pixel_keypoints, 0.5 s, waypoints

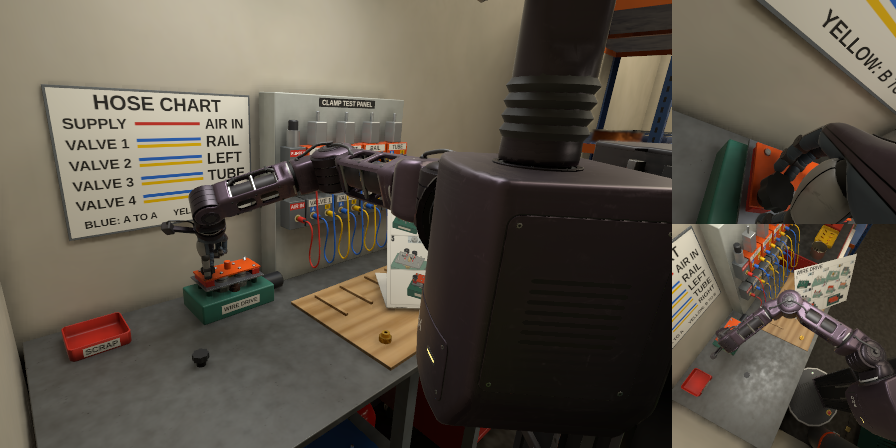R -298 104 878, -4 96 29, -27 -29 92, 38, tips 12 14 104, 20 64 105, 5 64 105, -8 34 55, -18 33 50. Base. Camera 497, 4 -95 -30

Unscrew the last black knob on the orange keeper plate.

R368491498360572499381557501t500500500i500500500m500500500r500500500l500500500 B500500500
